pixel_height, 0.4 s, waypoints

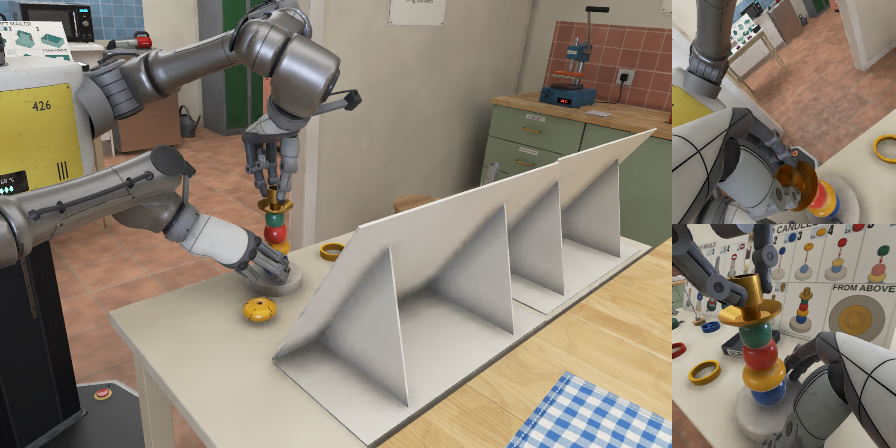R -110 432 789, 35 76 55, 86 -3 -51, 77, tips 11 4 134, 26 98 136, 7 98 136, -11 44 71. L -87 297 805, 0 100 0, 61 0 -79, 19, tips 15 -29 134, 26 -65 135, 6 -65 135, -11 -47 60. Base. Camera 473, 2 40 92, 100 -5 0

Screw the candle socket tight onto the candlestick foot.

R258268034501500503501t499499500i500500500m495501502 L275190176500495500502t500501500i500499500m500499500r500501500 B500500500
